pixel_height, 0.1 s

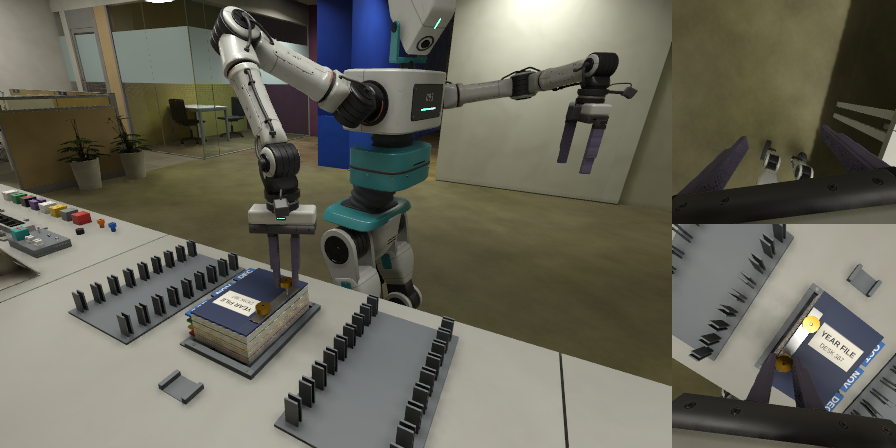R -101 397 652, 0 100 -1, -100 0 2, 27. L 686 211 1000, 0 100 0, -14 0 -99, 128. Base. Camera 512, 0 38 93, 100 -1 0

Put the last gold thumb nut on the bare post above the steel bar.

R285281111500500500491 L572163302 B500500500
